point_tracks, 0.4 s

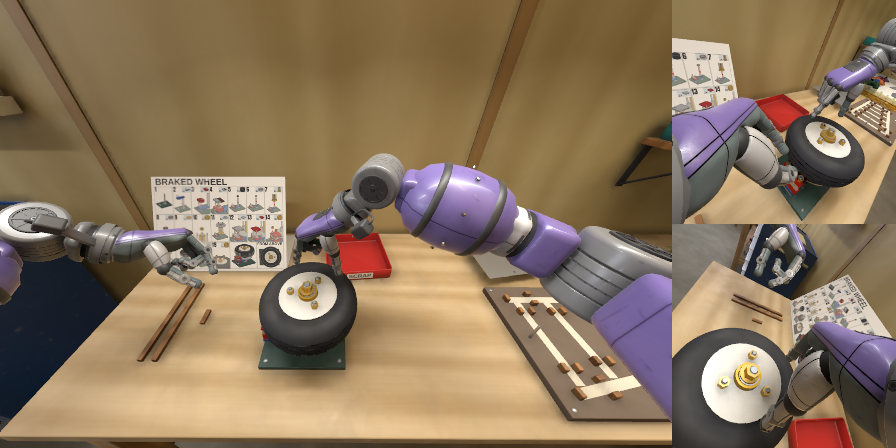R -38 84 464, 0 83 56, -94 -19 29, 54, tips 15 1 126, 15 96 127, 6 44 74, -10 40 66. L -247 94 417, 67 73 11, -43 51 -75, 9, tips 15 -30 125, 15 -64 125, 6 -44 74, -10 -40 66. Base. Head 0 34. Camera 1359, 0 -83 -56
0: (313.3, 214.2, 0.397)
1: (333.3, 267.8, 0.454)
2: (300.6, 259.0, 0.475)
3: (0.015, 0.001, 0.126)
4: (0.015, 0.096, 0.127)
5: (0.006, 0.044, 0.074)
6: (-0.010, 0.040, 0.066)
10: (153.0, 226.7, 0.403)
11: (195.3, 279.2, 0.406)
12: (209.0, 268.6, 0.427)
13: (0.015, -0.030, 0.125)
14: (0.015, -0.064, 0.125)
15: (0.006, -0.044, 0.074)
16: (-0.010, -0.040, 0.066)
base: (0.000, 0.000, 0.000)
head: (0.001, 0.600)

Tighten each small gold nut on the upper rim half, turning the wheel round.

0: (313.3, 214.3, 0.397)
1: (337.4, 268.9, 0.451)
2: (296.9, 258.1, 0.478)
3: (0.016, -0.012, 0.123)
4: (0.015, 0.105, 0.124)
6: (-0.010, 0.040, 0.065)
10: (153.0, 226.8, 0.403)
11: (195.4, 279.2, 0.406)
12: (208.9, 268.7, 0.427)
13: (0.014, -0.029, 0.124)
